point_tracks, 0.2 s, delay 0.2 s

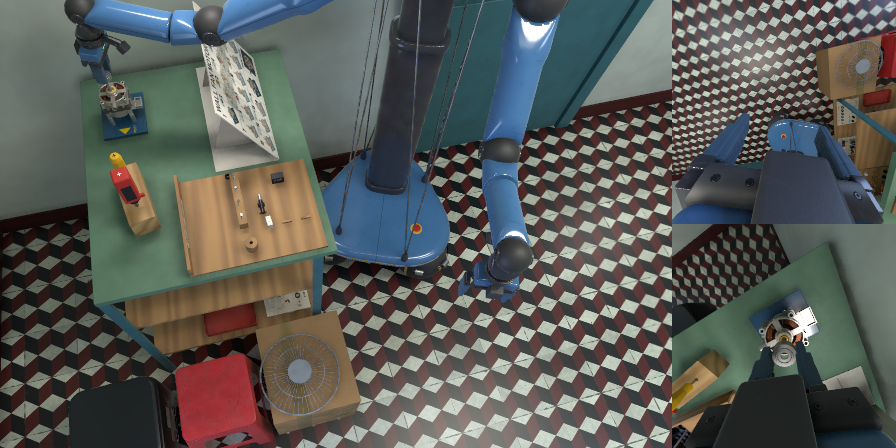R -653 -422 1497, -14 45 88, 6 -88 46, 33. L 361 168 1311, -4 46 89, -99 -15 3, 94. Base. Camera 1356, 4 -46 -89
0: (91.4, 40.5, 1.392)
1: (100.1, 79.9, 1.485)
2: (104.9, 65.7, 1.509)
10: (497.0, 273.1, 1.205)
11: (458.8, 287.8, 1.313)
12: (505.0, 295.0, 1.309)
base: (0.000, 0.000, 0.000)

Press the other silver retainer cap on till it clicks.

0: (96.9, 52.2, 1.427)
1: (106.4, 85.5, 1.528)
2: (108.1, 80.2, 1.537)
10: (497.0, 273.2, 1.205)
11: (458.8, 287.9, 1.313)
12: (505.0, 295.0, 1.309)
